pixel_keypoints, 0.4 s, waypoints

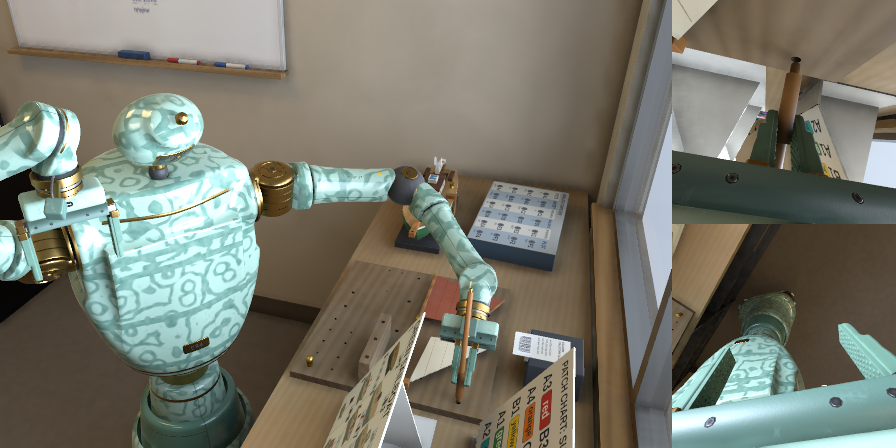R -399 55 954, 1 87 50, -85 27 -45, 110. L 247 305 1214, -25 89 -38, 95 14 -29, 14. Base. Camera 1800, -1 -87 -50

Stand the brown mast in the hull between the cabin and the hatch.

R226448500 L673543492663626496653622494 B500500500
